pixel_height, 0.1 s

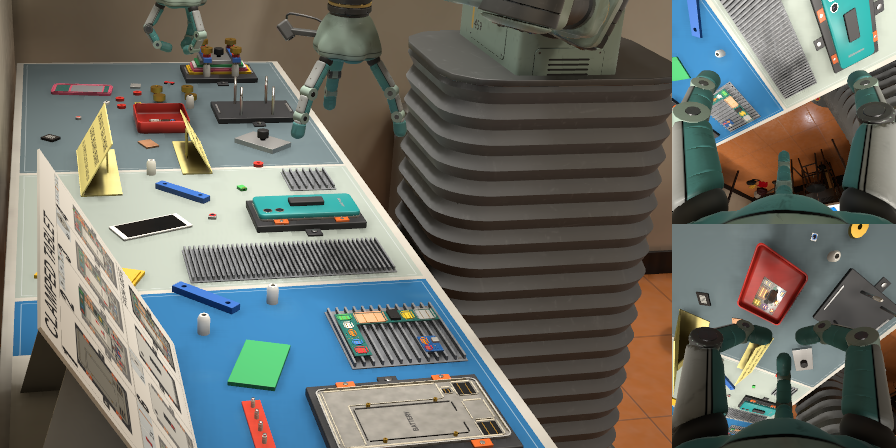R -265 548 2091, -1 100 -1, 97 1 24, 29, tips 0 -23 133, 20 11 132, -19 11 132. L 37 475 1496, 0 100 0, -23 0 97, 142, tips 0 82 147, 71 -41 147, -71 -41 147. Base. Camera 696, 2 39 92, 100 -6 0

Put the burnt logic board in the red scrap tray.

R193041166500500499535t500483510i518510513m482510513 L342118221500500500500 B500500500
